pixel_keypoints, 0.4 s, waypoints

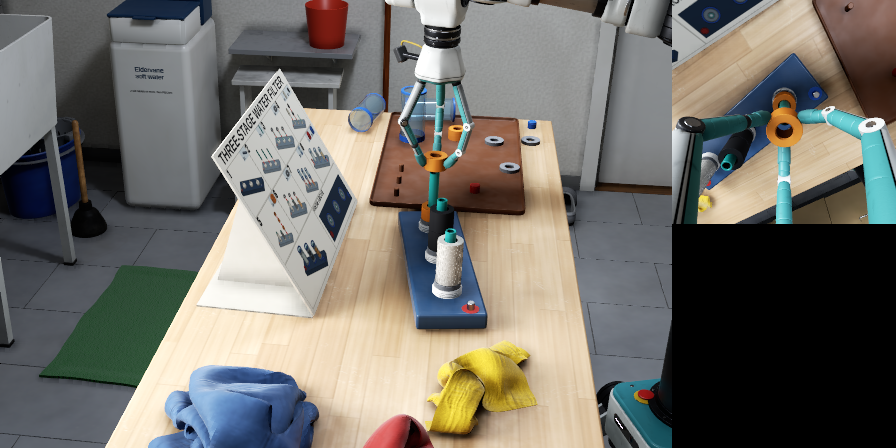R 172 -114 1662, 0 89 46, 94 -16 31, 34, tips 0 -23 199, 21 12 199, -21 12 199. Base. Camera 1642, 0 -89 -46

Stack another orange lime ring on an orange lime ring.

R600320506586419507607415505t500507498i491494497m509495497 B500500500
